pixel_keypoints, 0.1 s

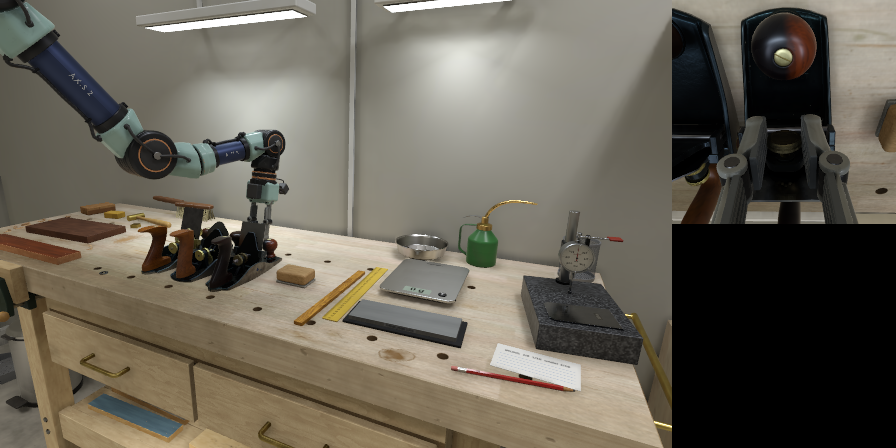R -203 23 1076, -11 99 11, 90 15 -41, 24. Base. Camera 391, 1 -97 -26

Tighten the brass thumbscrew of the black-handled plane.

R421444507417511498426511504 B500500500
